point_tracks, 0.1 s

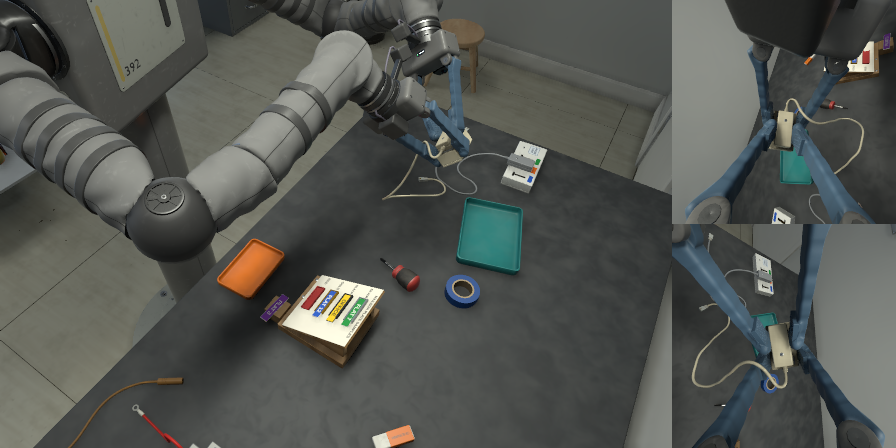R 193 -126 848, 74 41 53, 65 -22 -73, 38. L 192 -164 859, 19 97 -14, -65 23 72, 23. Camera 792, 1 -64 -77
0: (401.0, 112.4, 0.784)
1: (434.0, 155.2, 0.869)
2: (461.6, 143.9, 0.827)
10: (430.4, 64.8, 0.875)
11: (435.3, 133.1, 0.875)
12: (455.5, 124.0, 0.843)

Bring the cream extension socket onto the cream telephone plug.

0: (399.1, 109.2, 0.781)
1: (434.5, 150.7, 0.864)
2: (457.5, 141.2, 0.829)
10: (431.7, 67.9, 0.877)
11: (442.6, 133.8, 0.868)
12: (451.9, 129.6, 0.854)
